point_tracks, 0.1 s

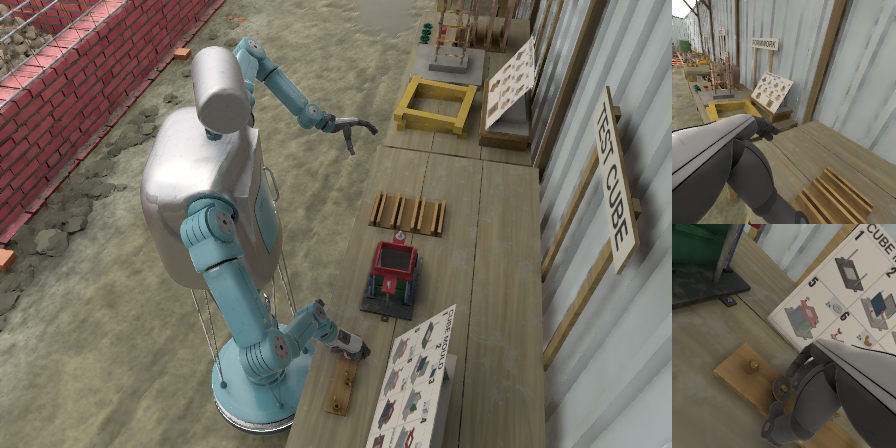R 41 397 1547, 2 68 73, 97 16 -18, 25, tips 16 19 106, 16 75 107, 6 43 74. L 103 -288 1823, 64 75 16, -57 61 -55, 96, tips 15 26 115, 21 -119 116, 4 -120 117. Base. Camera 1421, -2 -68 -73
0: (348.3, 334.1, 1.459)
1: (341.3, 353.2, 1.551)
2: (355.9, 356.4, 1.543)
3: (0.016, 0.019, 0.106)
4: (0.016, 0.075, 0.107)
5: (0.006, 0.043, 0.074)
10: (342.3, 115.7, 1.804)
11: (355.0, 150.8, 1.792)
12: (372.7, 133.7, 1.855)
13: (0.015, 0.026, 0.115)
14: (0.021, -0.119, 0.116)
15: (0.004, -0.120, 0.117)
base: (0.000, 0.000, 0.000)

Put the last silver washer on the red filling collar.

0: (348.4, 334.1, 1.458)
1: (342.5, 353.5, 1.550)
2: (354.7, 356.1, 1.543)
3: (0.017, 0.024, 0.106)
4: (0.017, 0.070, 0.107)
5: (0.006, 0.043, 0.075)
13: (0.016, 0.027, 0.115)
